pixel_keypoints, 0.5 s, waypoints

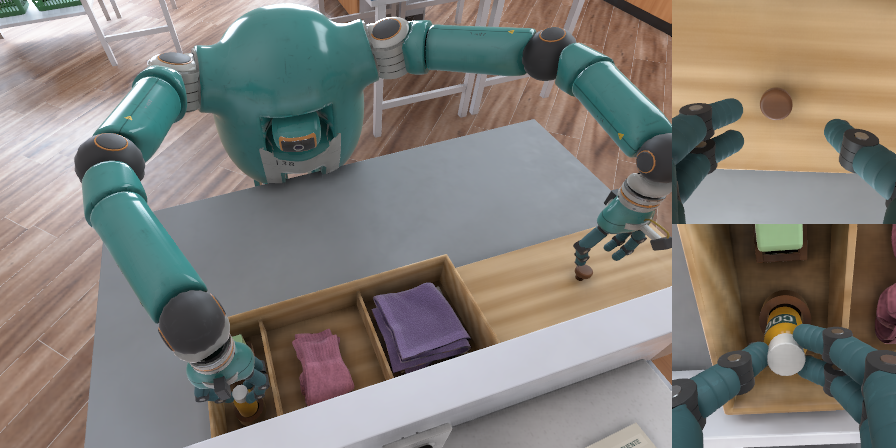R -154 267 660, 5 66 75, 96 -25 15, 14, tips 0 -17 145, 12 14 147, -12 15 146. L 495 57 786, 5 65 75, -96 24 -15, 53, tips 0 36 146, 12 -35 147, -12 -35 146. Base. Camera 767, -5 -65 -75

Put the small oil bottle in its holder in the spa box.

R386710519399757518411751514t500513495i500489496m500491497 L790480500742552499777535500t500500500i500500500m500499500 B500500500
